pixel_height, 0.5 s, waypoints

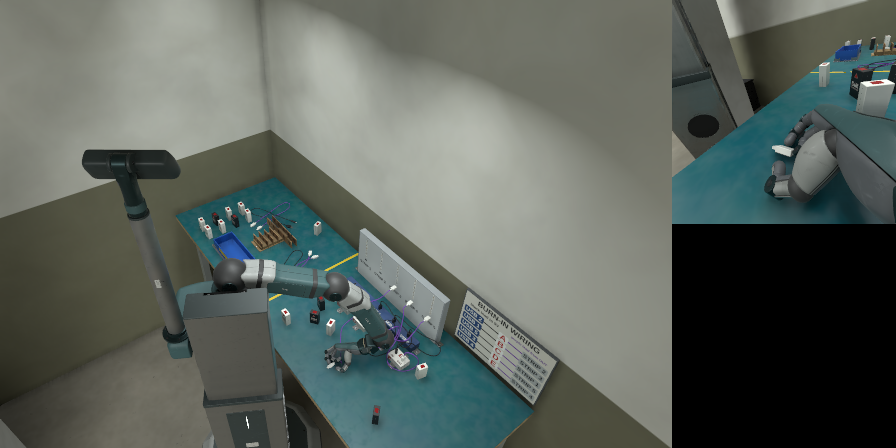R 4 1611 1039, -51 64 -57, -75 0 66, 16, tips 17 26 106, 17 70 108, 6 43 74. Base. Camera 1617, 1 65 76, 100 -1 0

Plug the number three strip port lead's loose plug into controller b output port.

R333368003500502499499t500500500i500499500m500500500 B500500500
